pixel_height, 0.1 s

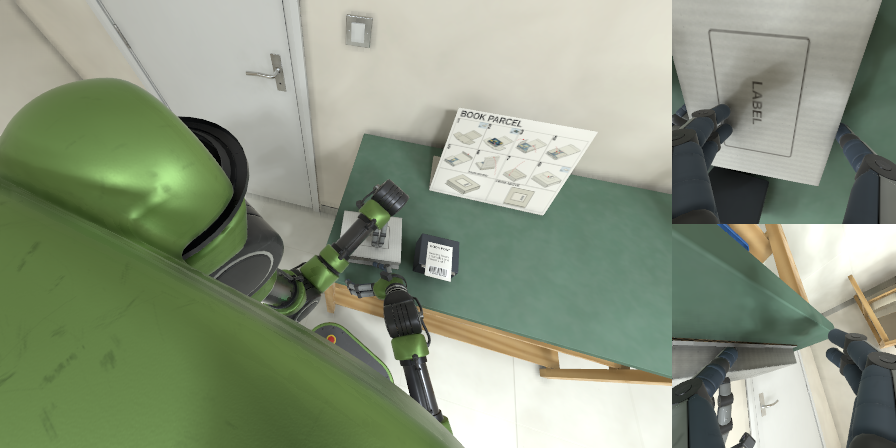R 86 779 253, -55 67 51, -77 -15 -63, 99, tips 0 -61 145, 12 56 146, -12 55 147. L 146 770 420, -2 99 -13, 15 13 98, 112, tips 0 64 145, 12 -65 146, -12 -65 146. Base. Camera 809, 0 87 49, 100 0 0

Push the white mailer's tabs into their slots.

R363277035500500500501t500500500i500500500m500500500 L377224048503500500484t500493502i500509502m500509502 B500500500
